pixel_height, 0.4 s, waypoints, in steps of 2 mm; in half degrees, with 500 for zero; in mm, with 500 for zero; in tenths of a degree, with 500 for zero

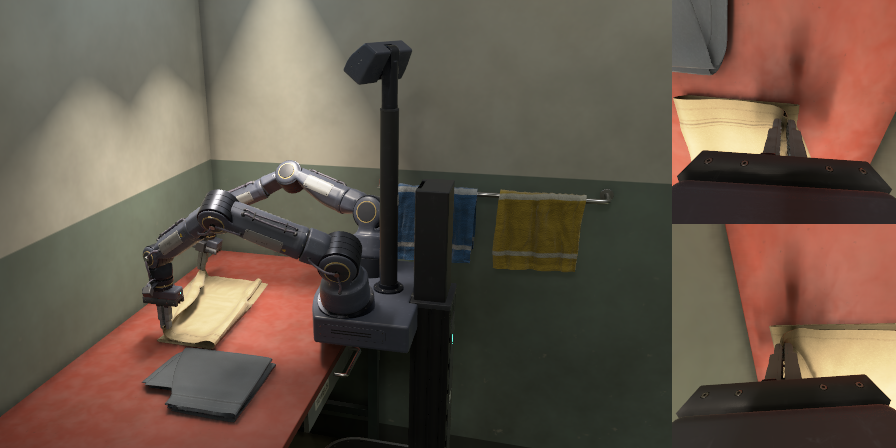R -503 891 2214, -23 97 7, 93 24 -27, 2. L -523 897 1768, 0 100 0, -96 0 28, 8. Base. Camera 1768, -1 32 95, 100 2 0

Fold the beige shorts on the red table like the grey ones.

R203265439500500500499 L168324436500500500496 B507499499
